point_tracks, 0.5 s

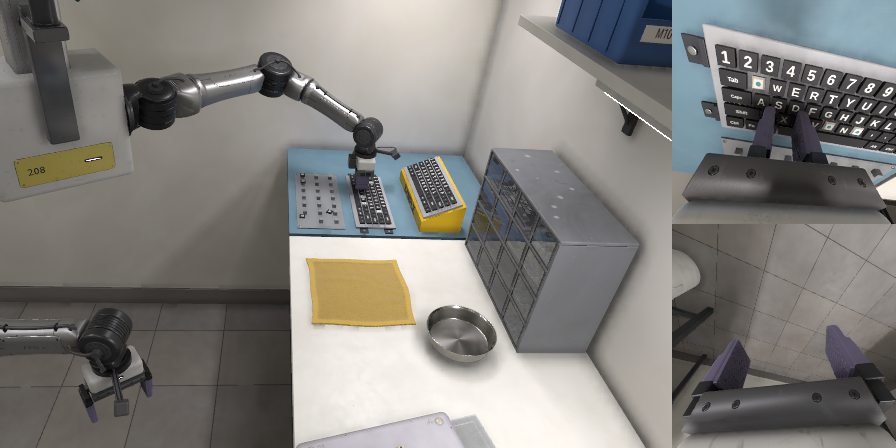R -422 340 1038, -9 83 56, -79 28 -55, 94. L 78 -130 1669, -9 80 59, 9 60 -80, 24. Camera 1591, 9 -83 -55
0: (109.6, 355.3, 0.972)
1: (147.1, 384.7, 1.070)
2: (87.9, 411.6, 1.007)
10: (364.9, 147.6, 1.597)
11: (361.0, 185.3, 1.651)
12: (359.2, 177.7, 1.686)

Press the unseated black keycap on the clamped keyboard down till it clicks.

0: (109.5, 355.4, 0.971)
1: (147.0, 384.9, 1.069)
2: (87.7, 411.8, 1.007)
10: (364.2, 153.6, 1.608)
11: (360.1, 190.9, 1.662)
12: (358.5, 183.2, 1.697)
